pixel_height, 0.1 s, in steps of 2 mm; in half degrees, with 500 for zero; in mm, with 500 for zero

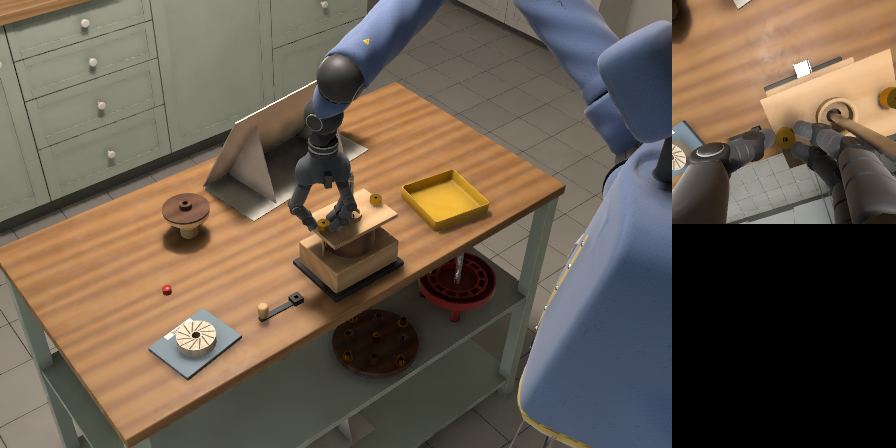R -14 1102 1318, 0 100 0, 97 0 24, 21, tips 0 -23 176, 15 21 177, -15 20 177. Camera 2122, 1 64 76, 100 -1 0

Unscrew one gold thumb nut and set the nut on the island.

R321219510500503500501t500499500i500501500m500501500
